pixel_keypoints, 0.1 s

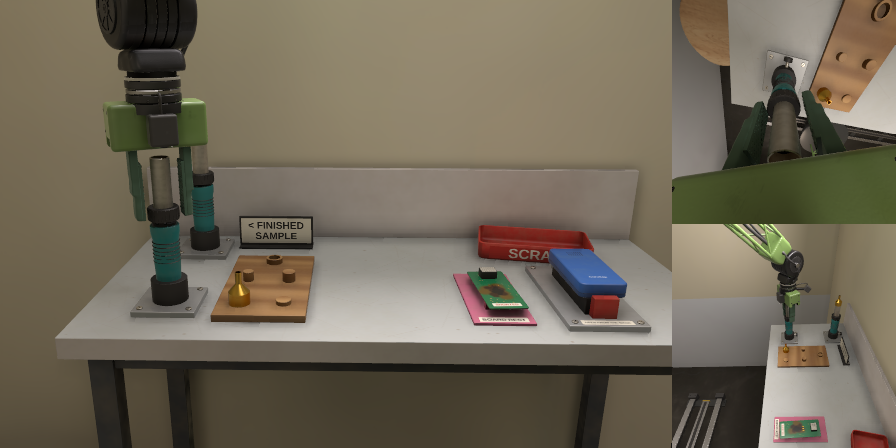R -214 -11 769, 0 95 30, 89 -13 43, 45. Camera 340, 0 -95 -30

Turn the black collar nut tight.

R320341500308489505348481496
